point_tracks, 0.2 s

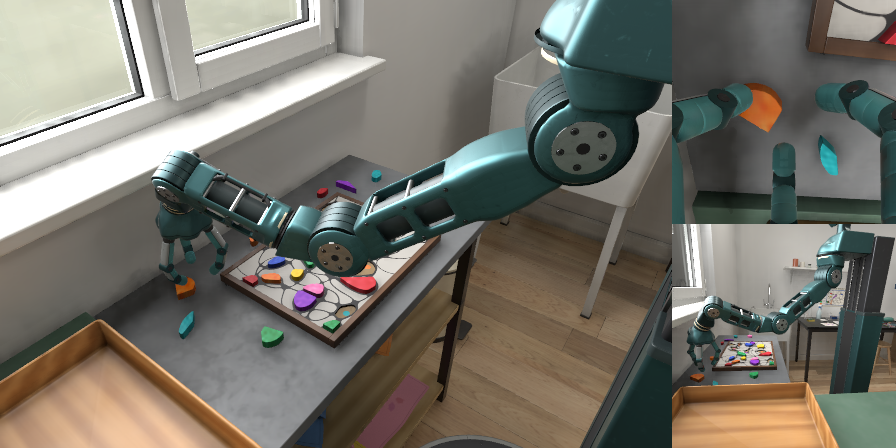R -265 81 936, 2 82 58, 48 50 -72, 51, tips 0 -34 152, 29 17 153, -29 17 153. Base. Camera 1447, -1 -81 -58
0: (181.7, 213.5, 0.867)
1: (189.3, 255.9, 0.962)
2: (199.6, 277.0, 0.911)
3: (0.000, -0.034, 0.152)
4: (0.029, 0.017, 0.153)
5: (-0.029, 0.017, 0.153)
base: (0.000, 0.000, 0.000)

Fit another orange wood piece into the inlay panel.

0: (170.1, 217.3, 0.876)
1: (178.2, 258.9, 0.970)
2: (187.1, 280.3, 0.919)
4: (0.029, 0.016, 0.153)
